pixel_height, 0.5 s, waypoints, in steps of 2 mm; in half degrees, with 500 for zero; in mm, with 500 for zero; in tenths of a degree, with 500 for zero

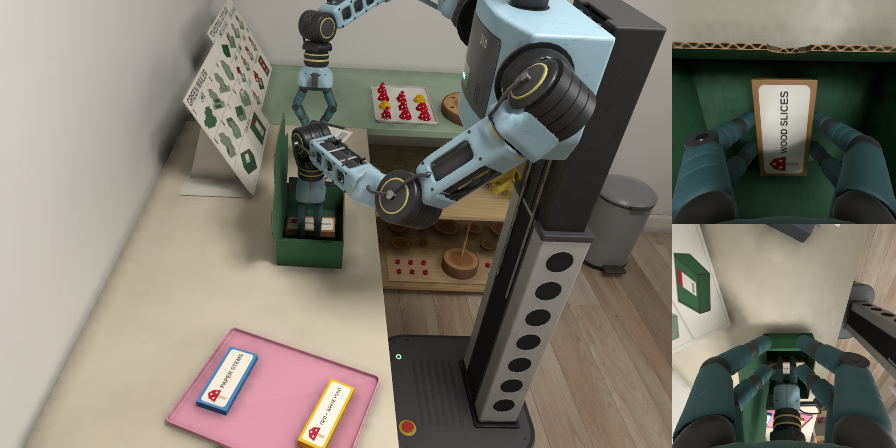R -25 594 1217, 0 98 -18, 100 0 -2, 25, tips 19 -21 131, 19 21 131, -19 21 131, -19 -21 131. L -23 762 1017, 1 100 0, -2 0 -100, 52, tips 19 34 131, 19 -34 131, -19 -34 131, -19 34 131. Base. Camera 1558, 3 60 80, 100 -5 0

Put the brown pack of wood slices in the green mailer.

R313120481500500500499t500500500i500500500m500500500r500500500 L309229389500500501510t500506500i500494500m500494500r500506500 B500500500
